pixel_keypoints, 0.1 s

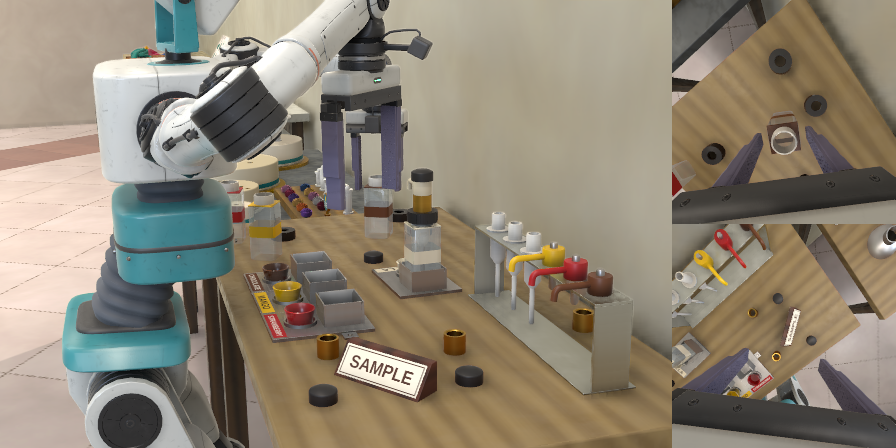R 39 -47 1250, 3 97 26, -56 23 -79, 128. L 93 -87 2006, 3 97 25, 96 4 -28, 78. Base. Camera 1364, -3 -97 -25

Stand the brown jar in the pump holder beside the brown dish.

R525319500 L540376503562456503520454503 B500500500
